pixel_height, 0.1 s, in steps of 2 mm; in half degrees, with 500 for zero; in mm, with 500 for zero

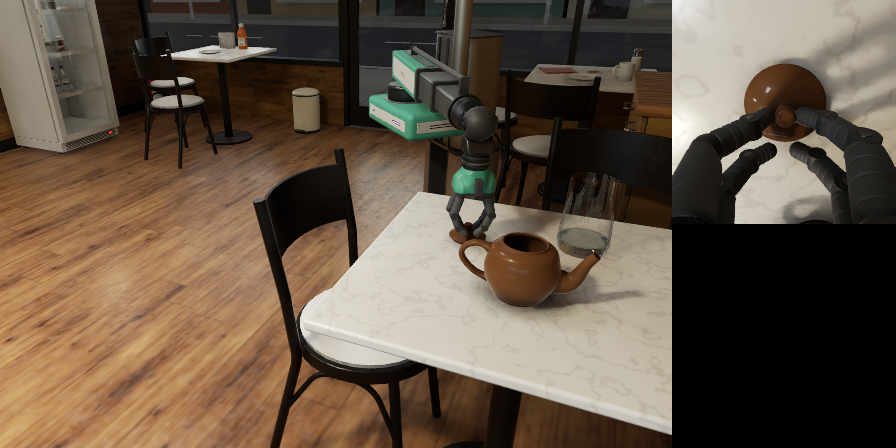R 300 544 1108, 0 100 0, 100 0 0, 17, tips 19 -15 147, 18 18 147, -18 12 147, -18 -15 146. Camera 1332, -1 43 90, 100 2 0

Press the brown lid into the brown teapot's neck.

R469226394500500500501t500500500i500501500m500494500r500505500
